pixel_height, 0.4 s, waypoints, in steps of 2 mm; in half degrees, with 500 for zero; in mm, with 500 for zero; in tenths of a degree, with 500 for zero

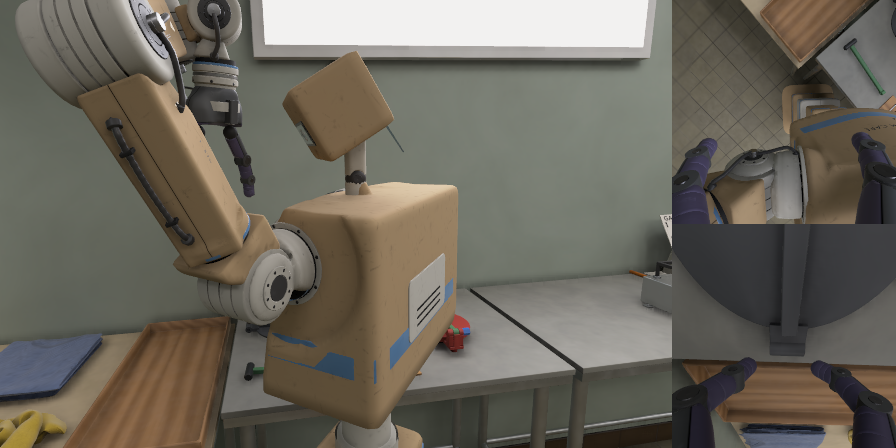R -295 543 1247, -40 92 -6, 15 0 -99, 52, tips 0 -35 146, 0 34 146. L -179 67 589, -12 99 7, 50 0 86, 126, tips 0 75 146, 0 -74 147. Base. Camera 1473, -1 19 98, 100 3 0

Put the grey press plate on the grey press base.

R249324449500500500501t500500500i500500500 L213193703500500500500 B500500500
